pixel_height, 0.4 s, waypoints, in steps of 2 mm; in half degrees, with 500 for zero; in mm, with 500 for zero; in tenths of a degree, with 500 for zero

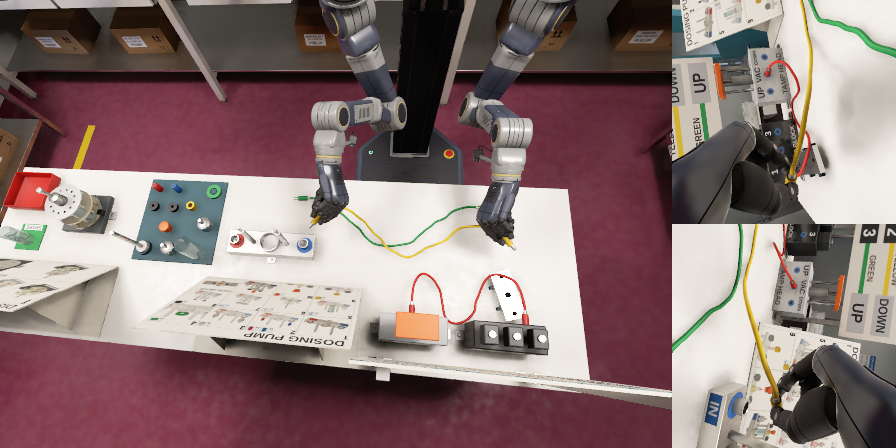R -131 829 311, -61 62 -50, 63 0 -77, 0, tips 15 36 124, 21 58 126, 6 45 62, -10 43 56, -22 42 51. L 308 856 252, 48 63 -61, 78 0 62, 1, tips 15 -36 125, 18 -58 127, 7 -45 62, -10 -43 55, -22 -42 51. Base. Camera 1810, -10 94 33, 99 10 0

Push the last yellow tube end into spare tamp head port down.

R334227493500464499499t506517494i498480491m500499501r500500500l501499501 L505240479500535500499t503478492i501523491m500500501r500500500l501501501 B501500500
